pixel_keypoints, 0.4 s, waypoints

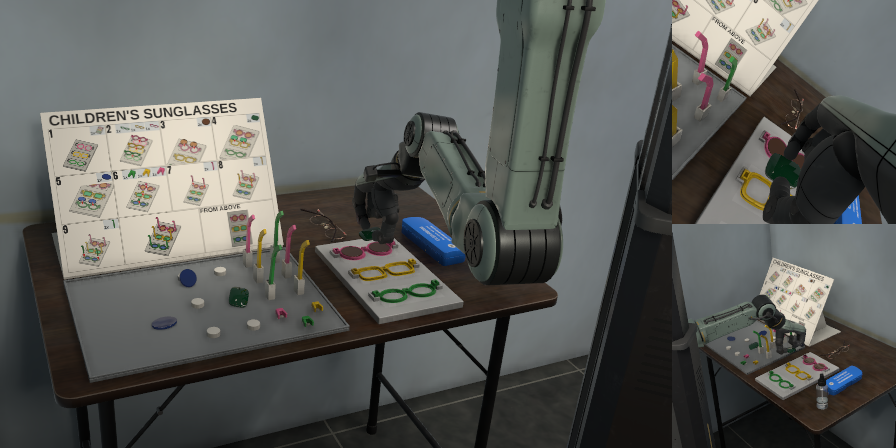R 66 21 1422, -7 90 42, -41 -41 81, 15, tips 23 32 129, 23 78 130, 8 54 76, -13 52 68. Base. Camera 722, 6 -90 -43

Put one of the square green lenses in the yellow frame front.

R541475522538566526533559517t501506497i501494498m500499501r500500500 B500500500
